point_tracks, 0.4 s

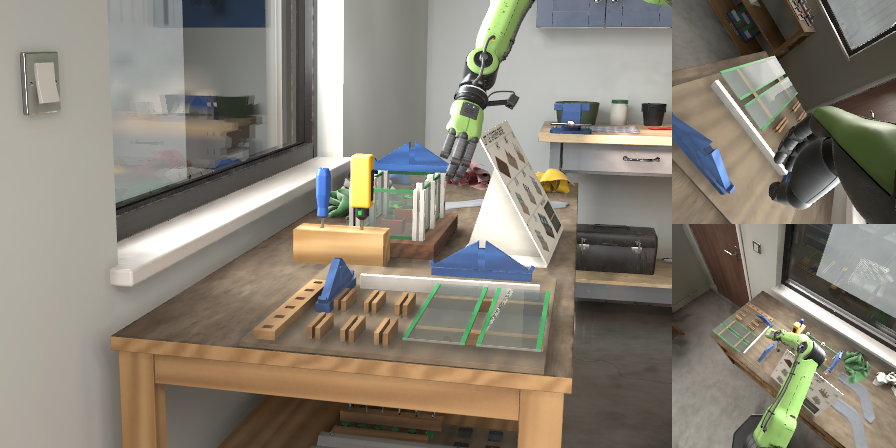R 225 -97 1771, -33 91 25, -10 23 -97, 22, tips 15 29 124, 24 65 125, 6 66 126, -10 40 66. Base. Camera 451, 0 -98 -19
0: (475.4, 113.4, 1.741)
1: (452.2, 170.5, 1.791)
2: (452.6, 174.3, 1.750)
3: (0.015, 0.029, 0.124)
4: (0.024, 0.065, 0.125)
5: (0.006, 0.066, 0.126)
6: (-0.010, 0.040, 0.066)
base: (0.000, 0.000, 0.000)

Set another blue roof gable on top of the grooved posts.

0: (503.8, 119.1, 1.713)
1: (480.4, 177.0, 1.764)
2: (478.4, 180.2, 1.724)
4: (0.024, 0.064, 0.125)
5: (0.006, 0.065, 0.126)
6: (-0.010, 0.040, 0.065)
